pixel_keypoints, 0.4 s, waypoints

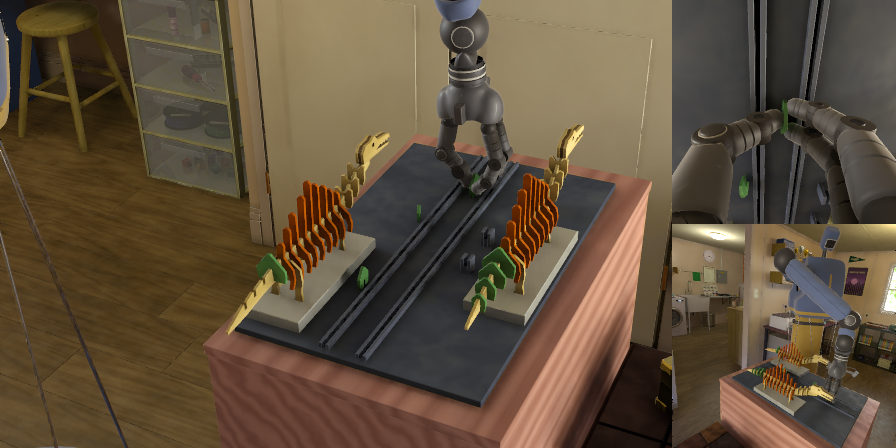R 234 -77 1770, 13 86 49, 87 14 -47, 0, tips 0 -12 176, 15 12 177, -15 11 178. Base. Camera 927, -5 -85 -53

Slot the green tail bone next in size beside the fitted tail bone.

R634335499633431499641432501t500503499i500496499m500497499 B500500500
